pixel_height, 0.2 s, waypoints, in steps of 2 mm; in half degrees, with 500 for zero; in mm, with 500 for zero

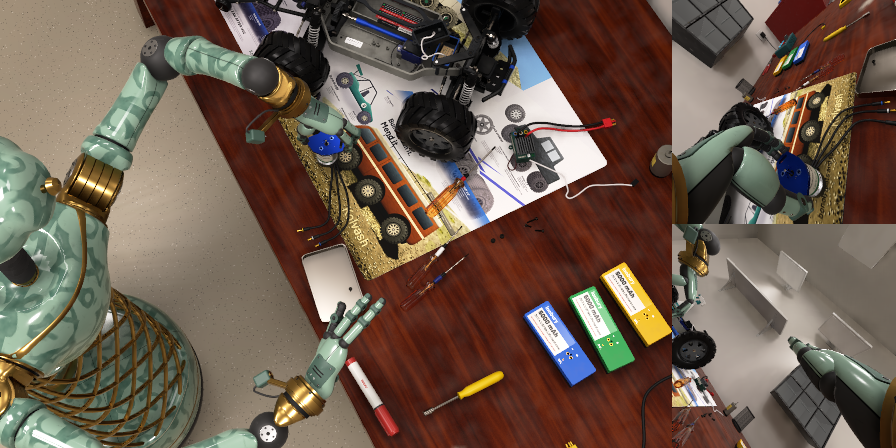R 18 1546 425, 71 45 54, 25 -88 41, 24, tips 46 87 63, 23 120 81, 3 127 89. L -45 1618 768, 0 100 0, -99 0 15, 58, tips 13 -4 104, 18 -74 105, 3 -75 105. Camera 2443, -2 93 36, 100 2 0

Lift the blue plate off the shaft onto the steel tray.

R366332449500500500501t500500500i500500500m500503496 L325141413500500500485t500484499i500509500m500505499
